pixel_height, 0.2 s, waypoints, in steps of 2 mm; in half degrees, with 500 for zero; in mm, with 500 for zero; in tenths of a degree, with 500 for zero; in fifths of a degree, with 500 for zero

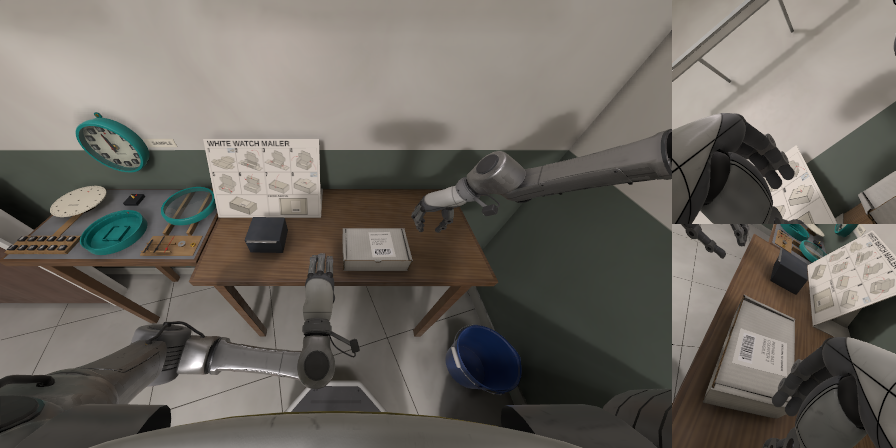R 289 528 446, 11 99 -3, -93 12 34, 31, tips 15 27 134, 25 74 136, 6 74 135, -11 75 132. L -28 552 315, 0 50 87, 0 87 -50, 39, tips 14 -23 134, 25 -79 136, 7 -78 136, -11 -80 131. Base. Head 0 49. Camera 1478, 0 75 66, 100 0 0

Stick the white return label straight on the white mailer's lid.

R436226479499500500508t499497500i500504500m500504500r500503500 L325268463500500500501t500500500i500500500m500500500r500500500 B500500500
